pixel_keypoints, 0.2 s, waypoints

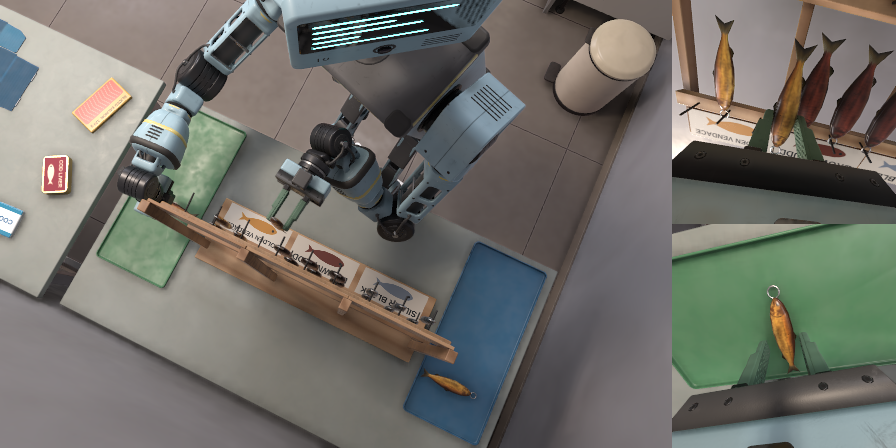R -464 -55 1430, 0 19 98, 39 -91 18, 42. L -120 -7 1111, -52 84 -15, 85 52 -10, 30. Base. Camera 1447, 0 -19 -98

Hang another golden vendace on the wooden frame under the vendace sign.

R318456519327486517337457517 L457418500435494501418479501 B500500500
